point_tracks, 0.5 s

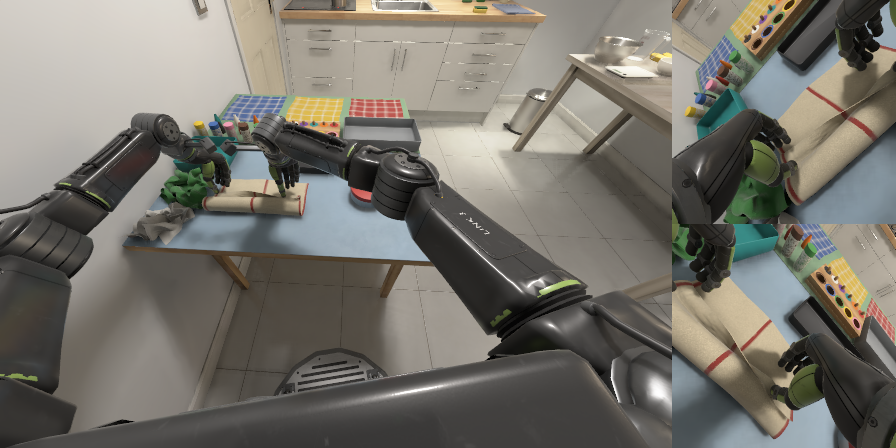R -159 -106 675, 3 75 66, -15 -64 75, 30, tips 15 24 124, 21 69 126, 4 69 125, -13 68 122, -28 70 109. L -349 -115 678, -4 75 66, -24 63 -74, 28, tips 15 -25 124, 21 -67 126, 4 -69 125, -12 -68 122, -28 -70 109. Base. Camera 518, 0 -61 -79
0: (273.9, 149.1, 0.596)
1: (282.2, 192.2, 0.656)
2: (282.6, 183.6, 0.693)
3: (0.015, 0.024, 0.124)
4: (0.021, 0.069, 0.126)
5: (0.004, 0.069, 0.125)
6: (-0.013, 0.068, 0.122)
7: (-0.028, 0.070, 0.109)
10: (206.5, 146.2, 0.599)
11: (214.8, 189.1, 0.661)
12: (224.6, 181.0, 0.696)
13: (0.015, -0.025, 0.124)
14: (0.021, -0.067, 0.126)
15: (0.004, -0.069, 0.125)
16: (-0.012, -0.068, 0.122)
17: (-0.028, -0.070, 0.109)
base: (0.000, 0.000, 0.000)

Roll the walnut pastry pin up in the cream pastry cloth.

0: (274.0, 147.6, 0.597)
1: (282.3, 190.4, 0.659)
2: (282.6, 181.8, 0.695)
3: (0.015, 0.025, 0.125)
6: (-0.013, 0.069, 0.122)
7: (-0.027, 0.071, 0.109)
10: (206.8, 144.1, 0.599)
11: (215.5, 186.8, 0.663)
12: (225.1, 178.7, 0.697)
14: (0.021, -0.068, 0.126)
15: (0.004, -0.068, 0.125)
16: (-0.012, -0.069, 0.122)
